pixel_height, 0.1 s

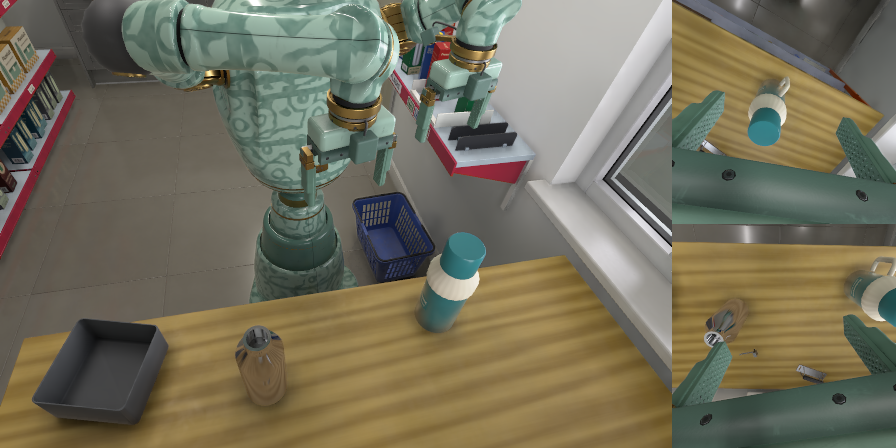R 36 392 443, 0 100 -1, 90 0 44, 110. L 225 382 604, 0 100 0, 90 0 45, 110. Base. Camera 817, 4 73 68, 100 -5 0

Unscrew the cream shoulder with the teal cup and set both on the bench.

R345185425 L447126435 B524516496
